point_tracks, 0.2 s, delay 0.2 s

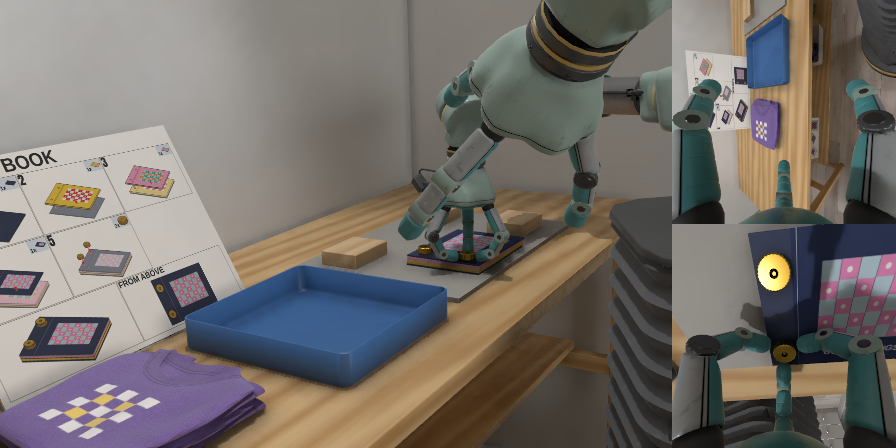R 210 55 1304, 5 97 24, 94 -13 31, 33, tips 0 -25 132, 21 12 132, -21 12 132. L 119 -40 658, -21 50 84, 93 38 1, 142, tips 0 82 147, 71 -41 147, -71 -41 147. Base. Camera 411, -5 -97 -24
0: (465.5, 183.8, 1.275)
1: (451.8, 259.7, 1.296)
2: (481.1, 255.0, 1.312)
3: (0.000, -0.025, 0.132)
4: (0.021, 0.012, 0.132)
5: (-0.021, 0.012, 0.132)
10: (546.0, 77.0, 0.558)
11: (574.8, 211.6, 0.659)
12: (389.2, 135.9, 0.657)
13: (0.000, 0.082, 0.147)
14: (0.071, -0.041, 0.147)
15: (-0.071, -0.041, 0.147)
base: (0.000, 0.000, 0.000)

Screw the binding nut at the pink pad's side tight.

0: (466.2, 184.2, 1.275)
1: (464.9, 262.5, 1.279)
2: (468.9, 253.1, 1.329)
3: (0.000, -0.024, 0.132)
4: (0.020, 0.012, 0.132)
10: (546.3, 77.0, 0.558)
11: (574.9, 211.5, 0.659)
12: (389.4, 135.7, 0.657)
